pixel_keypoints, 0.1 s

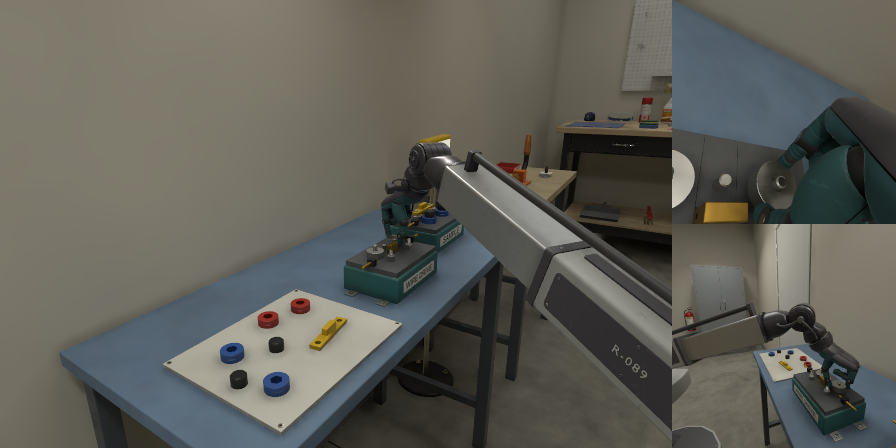R 139 30 1082, 2 95 31, -42 -27 87, 15, tips 17 21 122, 16 70 123, 7 33 70, -8 29 64, -17 31 56. Base. Camera 1255, -2 -95 -31

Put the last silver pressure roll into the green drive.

R557447501558522507554518495t501526491i503473493m500500500r500500499l501500500 B500500500
